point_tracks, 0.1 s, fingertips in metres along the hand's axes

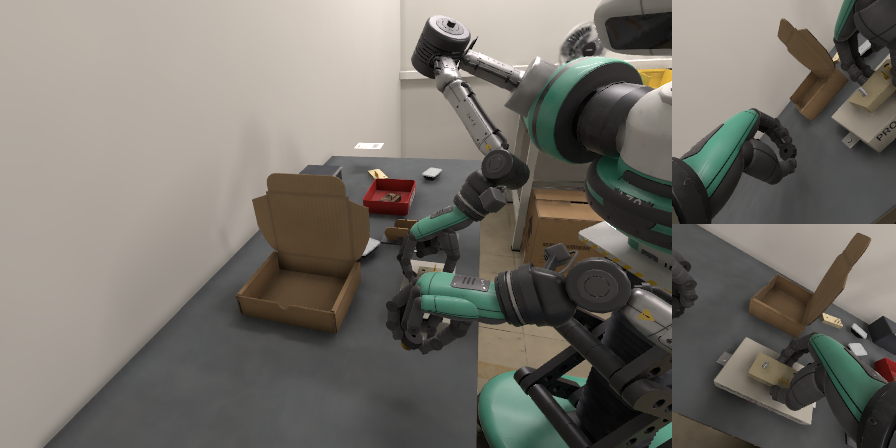R 164 95 653, 1 95 30, -94 -10 33, 34, tips 16 22 124, 24 71 125, 7 72 125, -10 43 56, -22 42 51. L 104 150 491, -39 79 48, 79 55 -26, 22, tips 16 -27 124, 24 -64 125, 6 -64 126, -10 -43 56, -22 -42 51. Base. Camera 463, -9 -87 -49
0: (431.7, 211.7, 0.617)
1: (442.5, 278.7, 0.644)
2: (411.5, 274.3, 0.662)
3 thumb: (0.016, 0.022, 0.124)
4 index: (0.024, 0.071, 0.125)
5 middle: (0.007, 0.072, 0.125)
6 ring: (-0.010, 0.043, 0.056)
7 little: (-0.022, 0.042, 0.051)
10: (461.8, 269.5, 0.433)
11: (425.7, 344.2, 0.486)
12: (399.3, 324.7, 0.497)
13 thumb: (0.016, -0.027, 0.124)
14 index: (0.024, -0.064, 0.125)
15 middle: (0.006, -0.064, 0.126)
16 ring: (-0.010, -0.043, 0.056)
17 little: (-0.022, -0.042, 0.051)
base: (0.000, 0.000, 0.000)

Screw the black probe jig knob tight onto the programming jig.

0: (431.6, 211.4, 0.616)
1: (438.7, 277.9, 0.645)
2: (414.9, 274.6, 0.659)
3 thumb: (0.016, 0.023, 0.124)
6 ring: (-0.010, 0.042, 0.056)
7 little: (-0.021, 0.041, 0.051)
10: (461.7, 269.5, 0.433)
11: (420.8, 340.7, 0.488)
12: (404.0, 328.2, 0.495)
13 thumb: (0.017, -0.045, 0.119)
14 index: (0.022, -0.054, 0.122)
15 middle: (0.006, -0.057, 0.122)
17 little: (-0.021, -0.041, 0.051)
